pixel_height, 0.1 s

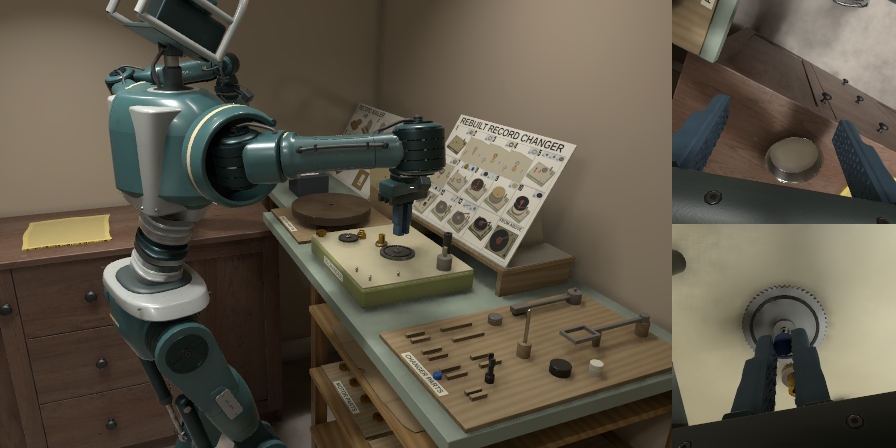R 158 461 1215, 0 100 0, -81 0 -59, 13. L -296 331 1560, 0 100 0, -80 0 -60, 80. Base. Camera 583, 0 35 94, 100 -1 0

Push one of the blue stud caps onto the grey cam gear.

R398233105501498500487 L229140252
